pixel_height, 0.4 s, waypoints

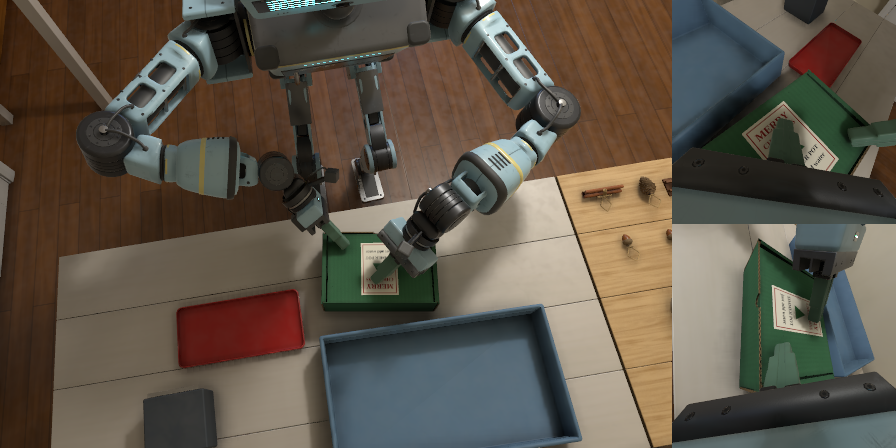R -25 1011 353, 62 60 -51, 10 -71 -70, 0. L 48 1008 276, -57 71 -43, -60 0 80, 0. Base. Camera 1104, -4 93 36, 100 4 0

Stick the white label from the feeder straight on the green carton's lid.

R342241088501500500501 L369252092500500500500 B500500500
